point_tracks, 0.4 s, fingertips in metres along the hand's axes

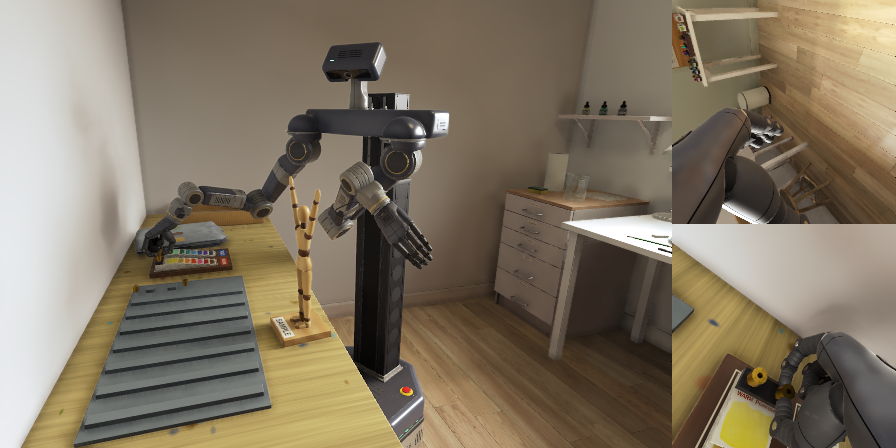R -590 111 1361, -1 96 27, -96 6 -26, 2, tips 16 35 106, 23 60 107, 7 44 68, -9 40 61, -21 40 55. L 200 67 1051, 69 55 47, -14 -54 83, 96, tips 15 12 123, 21 -106 124, 4 -106 125, -13 -107 122, -28 -104 102. Base. Camera 533, 1 -96 -27
0: (155.0, 221.6, 1.328)
1: (162.5, 255.7, 1.364)
2: (155.6, 256.3, 1.358)
3 thumb: (0.016, 0.035, 0.106)
4 index: (0.023, 0.060, 0.107)
5 middle: (0.007, 0.044, 0.068)
6 ring: (-0.009, 0.040, 0.061)
7 little: (-0.021, 0.040, 0.055)
10: (382.9, 223.2, 0.995)
11: (405.7, 236.2, 1.100)
12: (419.1, 262.6, 1.003)
13 thumb: (0.015, 0.012, 0.123)
14 index: (0.021, -0.106, 0.124)
15 middle: (0.004, -0.106, 0.125)
16 ring: (-0.013, -0.107, 0.122)
17 little: (-0.028, -0.104, 0.102)
base: (0.000, 0.000, 0.000)

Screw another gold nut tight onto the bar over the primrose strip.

0: (155.1, 221.6, 1.326)
1: (161.0, 256.6, 1.354)
2: (157.3, 255.4, 1.364)
3 thumb: (0.019, 0.040, 0.103)
4 index: (0.020, 0.054, 0.105)
5 middle: (0.007, 0.044, 0.066)
6 ring: (-0.010, 0.040, 0.058)
7 little: (-0.021, 0.040, 0.053)
10: (383.1, 223.4, 0.994)
11: (405.8, 236.3, 1.099)
12: (419.2, 262.8, 1.003)
